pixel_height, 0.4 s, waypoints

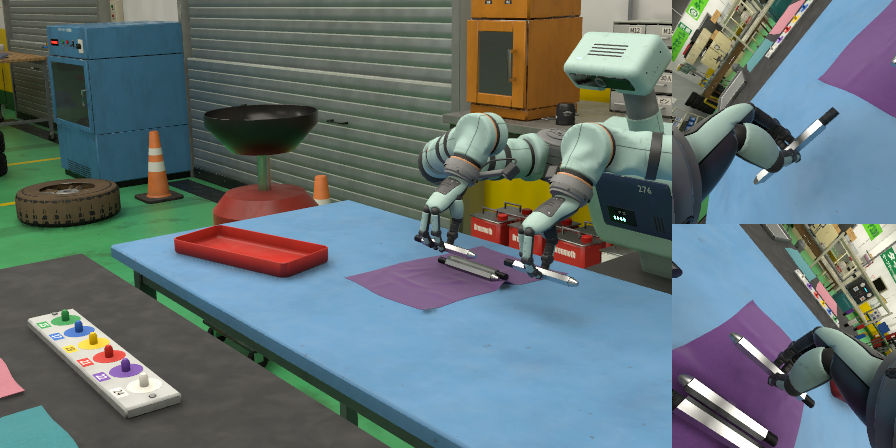R 171 433 1489, 1 100 1, -84 1 -55, 9, tips 12 25 104, 18 46 105, 3 47 104. L 292 423 1304, 0 100 0, 83 0 55, 8, tips 13 -24 104, 18 -45 105, 3 -46 105. Base. Camera 495, -1 25 97, 100 3 0

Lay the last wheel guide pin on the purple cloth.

R449247053515502479491t505533484i499479488m501492496 L537268072500500500492t506465482i498523488m500509495 B500500500
